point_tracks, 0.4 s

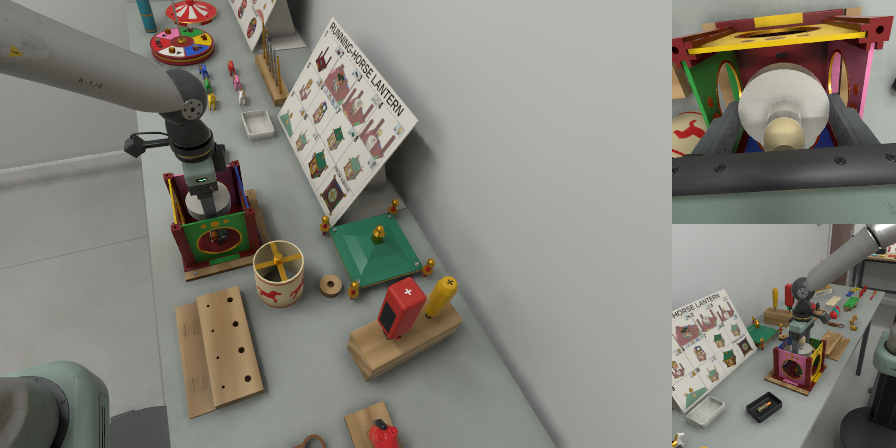R -247 -49 732, -8 61 79, -35 -76 55, 81. Base. Camera 684, 8 -61 -79
0: (193.6, 150.2, 0.637)
1: (211.0, 217.3, 0.704)
2: (202.6, 179.4, 0.760)
base: (0.000, 0.000, 0.000)

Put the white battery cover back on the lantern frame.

0: (202.9, 179.5, 0.694)
1: (217.9, 237.1, 0.763)
2: (210.4, 203.9, 0.813)
